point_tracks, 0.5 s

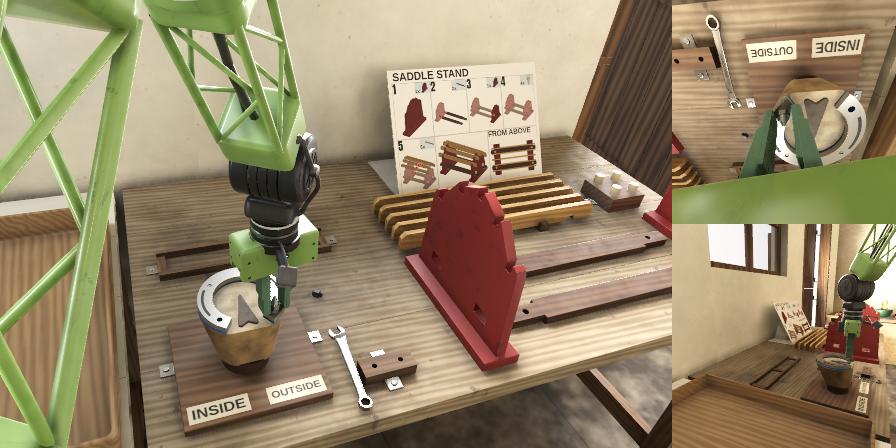R -91 124 797, -7 82 58, -86 25 -45, 20. Base. Camera 692, 7 -82 -57
0: (273.5, 242.4, 0.728)
1: (285.6, 303.1, 0.806)
2: (260.8, 311.8, 0.788)
base: (0.000, 0.000, 0.000)

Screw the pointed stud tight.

0: (273.6, 242.4, 0.728)
1: (277.3, 298.2, 0.813)
2: (269.1, 316.9, 0.781)
